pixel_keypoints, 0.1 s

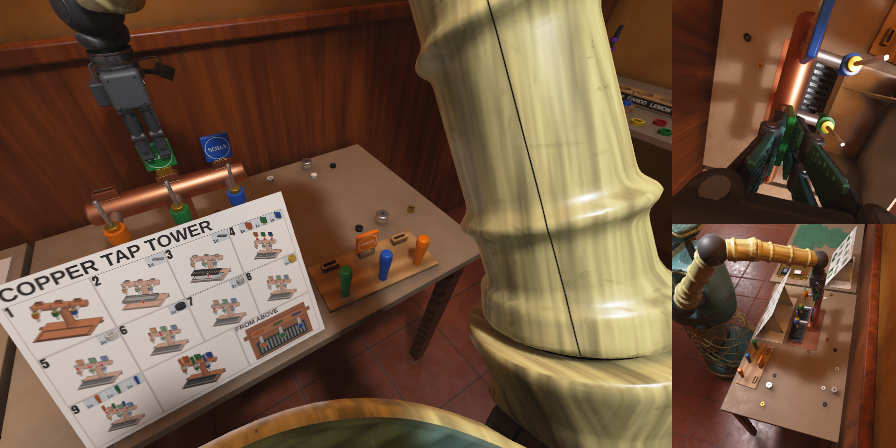R -358 -151 597, -1 72 69, 50 60 -62, 9. Base. Camera 1321, 0 -72 -69

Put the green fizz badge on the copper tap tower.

R292300517320388510321396519 B500500500
